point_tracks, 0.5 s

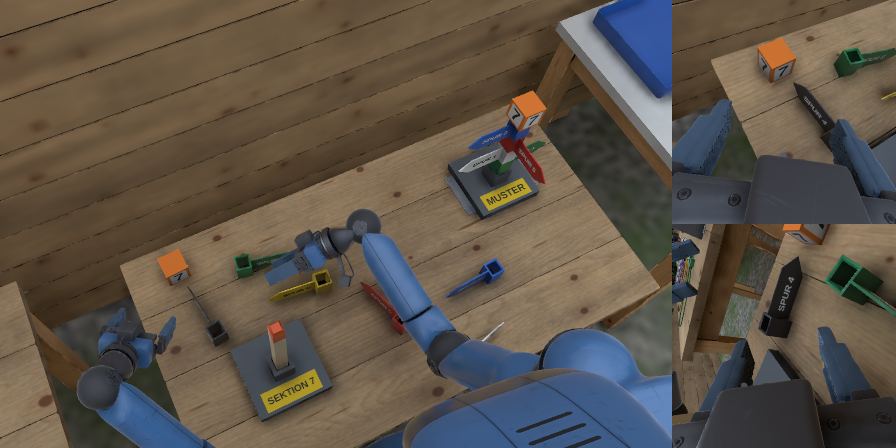R -133 104 1488, -86 44 25, 12 -30 95, 62. L -384 196 1370, 10 -39 92, 99 16 -4, 94. Base. Camera 1504, 4 -45 -89
0: (321.1, 246.6, 1.458)
1: (270.6, 277.5, 1.449)
2: (278.2, 263.7, 1.527)
10: (122.3, 353.1, 1.260)
11: (172.9, 324.6, 1.368)
12: (118.1, 315.1, 1.372)
base: (0.000, 0.000, 0.000)

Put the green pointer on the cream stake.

0: (313.8, 237.6, 1.470)
1: (268.4, 273.4, 1.478)
2: (270.8, 249.3, 1.543)
